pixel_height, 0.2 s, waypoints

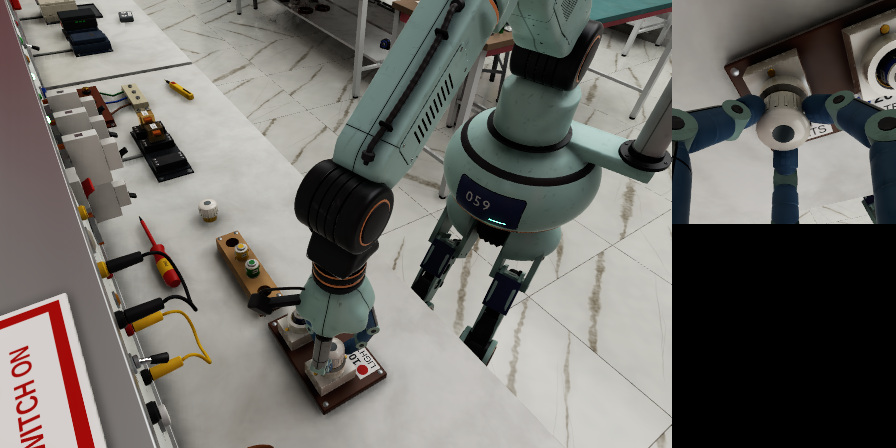R 20 529 339, -1 100 0, 32 0 95, 29, tips 0 -23 146, 19 11 146, -19 12 146. Base. Camera 607, 3 67 75, 100 -5 0

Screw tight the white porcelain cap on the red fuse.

R332348078500514500504t500497500i502502500m497502500 B500500500
